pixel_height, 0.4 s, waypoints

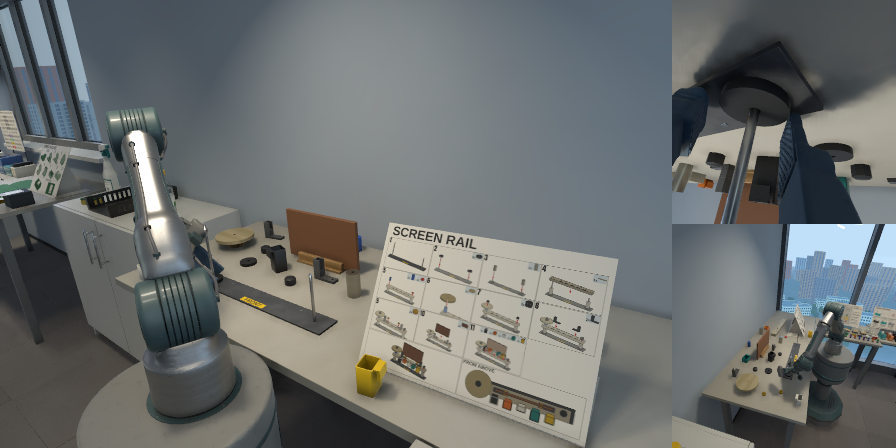R -403 562 1217, 61 78 12, -10 -8 99, 64. Base. Camera 588, -2 34 94, 100 7 0

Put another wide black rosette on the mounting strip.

R212228158500500500503 B500500500
